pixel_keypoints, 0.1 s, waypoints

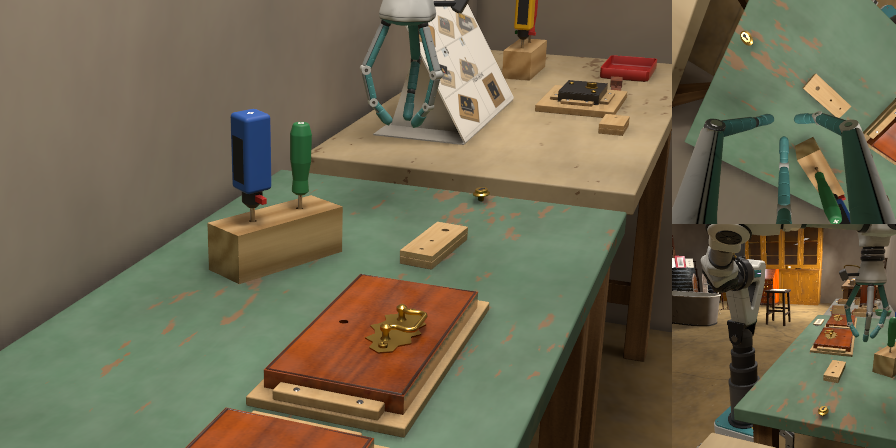R 103 -163 1702, -2 94 33, -31 31 -90, 36, tips 0 -24 200, 21 12 199, -21 12 199. Base. Camera 1428, 1 -94 -33

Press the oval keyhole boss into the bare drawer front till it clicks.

R609253541614360540598372541t500500500i500500500m500500500 B500500500
